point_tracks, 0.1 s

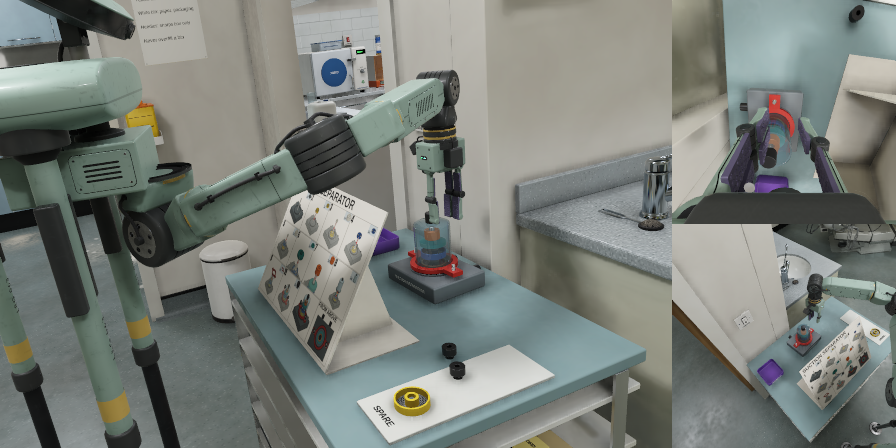R 220 -25 1116, 11 94 31, -86 25 -45, 37. Base. Camera 547, -12 -94 -32
0: (439.7, 153.0, 1.079)
1: (453.4, 207.6, 1.129)
2: (431.9, 214.3, 1.103)
base: (0.000, 0.000, 0.000)

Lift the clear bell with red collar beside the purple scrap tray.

0: (431.6, 145.4, 1.119)
1: (445.8, 198.2, 1.170)
2: (424.2, 204.5, 1.146)
